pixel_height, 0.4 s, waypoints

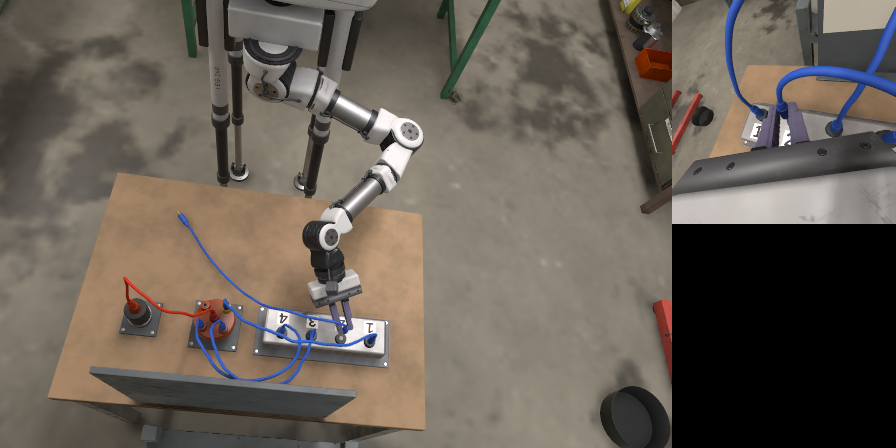R 201 1114 298, 33 61 -72, -93 11 -34, 14. Base. Camera 1256, 14 88 44, 99 -16 0

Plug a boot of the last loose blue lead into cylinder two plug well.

R342331115494499509486
